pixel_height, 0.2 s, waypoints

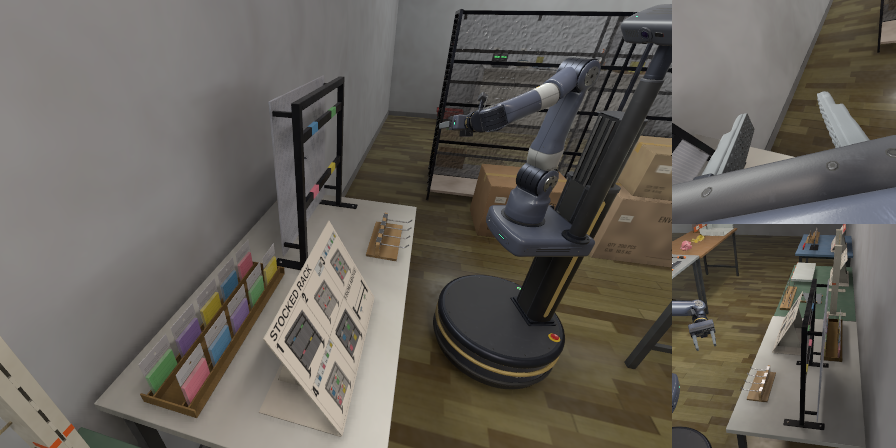R 438 336 1234, -24 36 90, 97 9 22, 65. Base. Camera 749, 1 53 85, 100 -1 0

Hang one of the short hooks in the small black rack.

R444138373478512522469
